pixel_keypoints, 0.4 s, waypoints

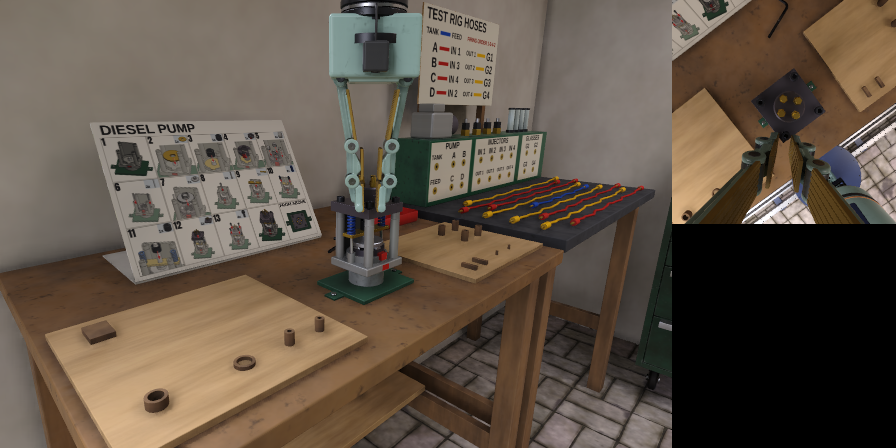R 51 -44 633, 0 96 27, 100 0 -2, 19. Camera 283, 1 -97 -26

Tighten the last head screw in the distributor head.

R539332527524453522549453527
